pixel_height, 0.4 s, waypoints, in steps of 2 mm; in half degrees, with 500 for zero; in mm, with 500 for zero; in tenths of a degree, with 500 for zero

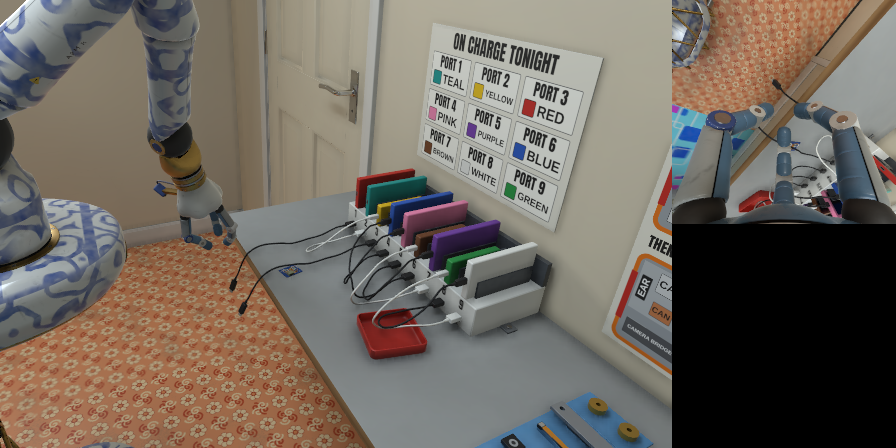R -225 521 890, 19 95 26, 76 -31 57, 27, tips 0 -22 147, 19 11 146, -19 11 147. Base. Camera 1367, 2 47 88, 100 -4 0

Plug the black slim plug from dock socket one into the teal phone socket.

R216256400501499500501t500500500i501501500m500500500
